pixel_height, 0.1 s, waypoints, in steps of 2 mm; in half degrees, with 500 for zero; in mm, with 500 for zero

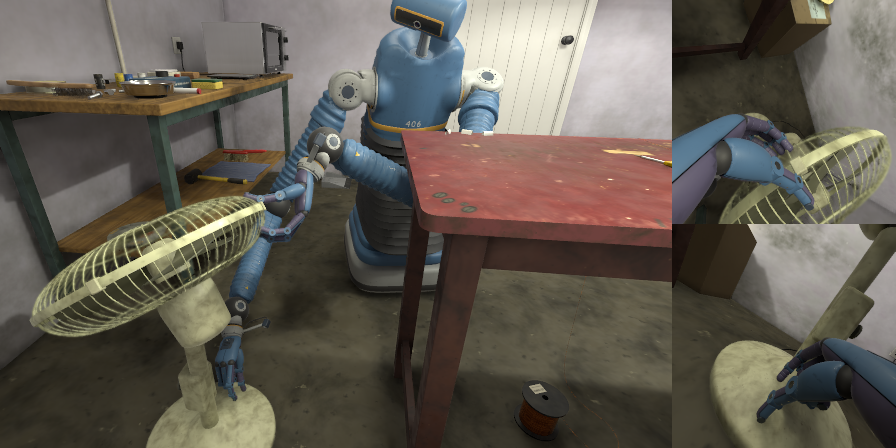R -267 880 706, 20 87 -45, -15 -42 -89, 26, tips 16 12 144, 15 70 142, 6 35 79, -9 32 71. L -160 306 676, -85 14 -51, -36 -86 36, 63, tips 14 -1 143, 23 -76 141, 7 -83 141, -10 -84 138. Camera 928, 1 44 90, 100 -1 0

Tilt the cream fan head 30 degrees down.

R238391022500500500499t499500500i500500500m500500501r500500499 L255213310500501501486t501497501i500500500m499502500r500502500
